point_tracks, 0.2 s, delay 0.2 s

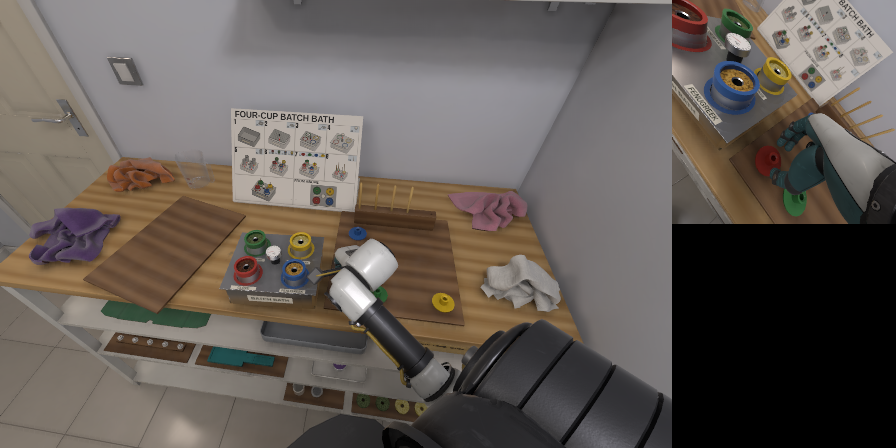R 24 140 758, 0 71 71, -25 -68 68, 34, tips 15 22 124, 24 71 126, 6 72 125, -10 40 66, -21 39 60. Base. Head -37 45. Camera 695, 0 -71 -70
0: (346.1, 248.4, 0.673)
1: (347.9, 289.5, 0.739)
2: (341.8, 271.4, 0.777)
3: (0.015, 0.022, 0.124)
4: (0.024, 0.071, 0.126)
5: (0.006, 0.072, 0.125)
6: (-0.010, 0.040, 0.066)
7: (-0.021, 0.039, 0.060)
base: (0.000, 0.000, 0.000)
head: (-0.648, 0.779)

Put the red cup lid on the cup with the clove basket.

0: (345.2, 248.0, 0.674)
1: (347.1, 289.1, 0.740)
2: (341.1, 271.0, 0.778)
